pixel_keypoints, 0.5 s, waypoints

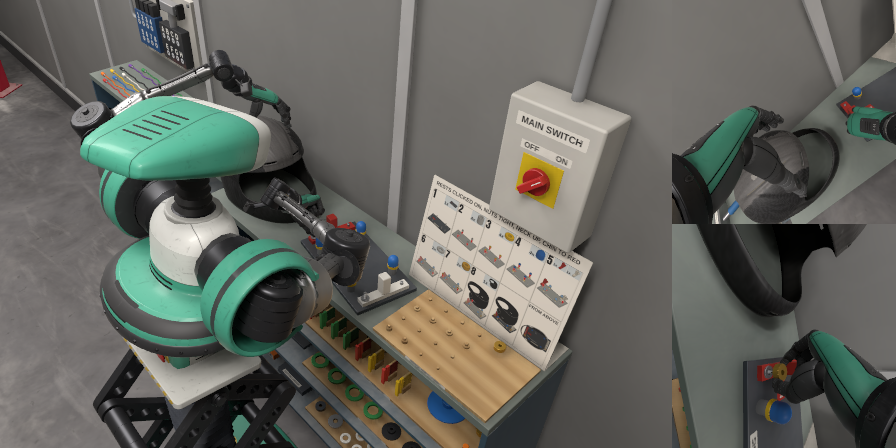R -62 12 1652, 43 75 49, 18 -61 77, 11, tips 15 29 124, 15 65 125, 7 45 63, -10 42 56, -22 42 51. L -182 -256 1585, -1 78 62, -86 32 -41, 96, tips 15 12 123, 21 -106 124, 4 -106 125, -13 -107 122, -28 -104 102. Base. Camera 1095, 0 -78 -62

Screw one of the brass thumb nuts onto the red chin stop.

R457458502476511505478504500t502514496i502486496m500500500r500499501l500500500 L429295500
